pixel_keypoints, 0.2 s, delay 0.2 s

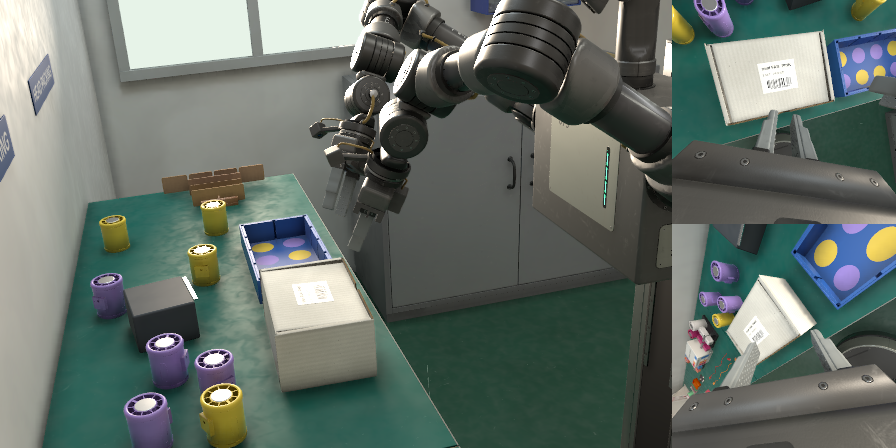R 0 -33 1372, -28 96 -6, 27 13 95, 72. L 35 24 1223, -31 80 51, 22 -47 86, 19. Base. Camera 697, -7 -92 -39

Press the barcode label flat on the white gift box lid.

R528353510507442512514449517 L570412480548490498533526454
